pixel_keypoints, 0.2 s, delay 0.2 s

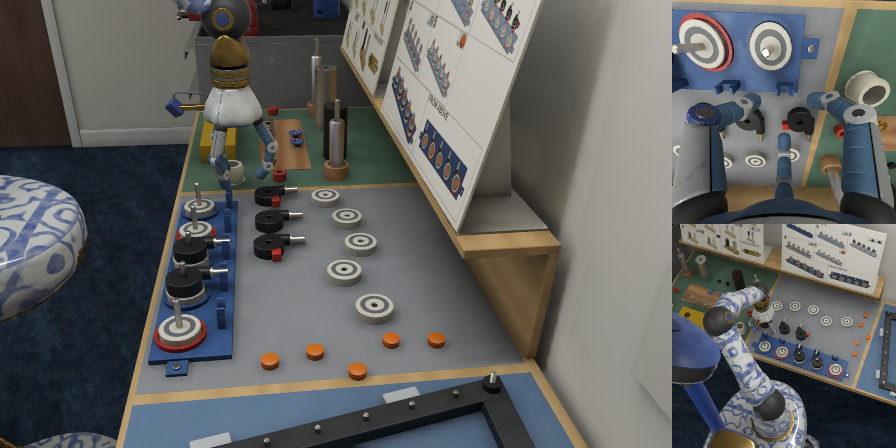R -166 -87 985, -2 88 48, 36 -44 82, 60, tips 0 -38 147, 33 19 147, -33 19 146. Base. Camera 479, 1 -87 -49

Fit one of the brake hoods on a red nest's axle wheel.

R428330542421441544440417537i500501500m500501500 B500500500
